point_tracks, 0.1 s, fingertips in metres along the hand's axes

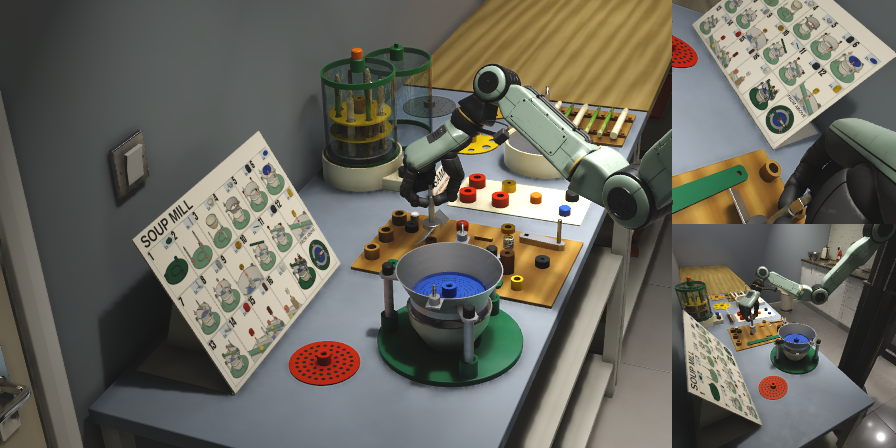R 177 -34 1988, 2 87 49, -100 6 -7, 0, tips 22 40 128, 25 66 131, 8 52 80, -14 49 72. Base. Camera 1059, -6 -87 -49
0: (429.6, 147.7, 1.929)
1: (433.2, 204.6, 1.988)
2: (422.8, 205.2, 1.987)
3 thumb: (0.022, 0.040, 0.128)
4 index: (0.025, 0.066, 0.131)
5 middle: (0.008, 0.052, 0.080)
6 ring: (-0.014, 0.049, 0.072)
base: (0.000, 0.000, 0.000)

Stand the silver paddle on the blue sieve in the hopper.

0: (428.3, 141.2, 1.884)
1: (432.0, 199.6, 1.944)
2: (421.4, 200.4, 1.942)
3 thumb: (0.023, 0.045, 0.126)
4 index: (0.026, 0.061, 0.128)
5 middle: (0.008, 0.052, 0.077)
6 ring: (-0.014, 0.049, 0.070)
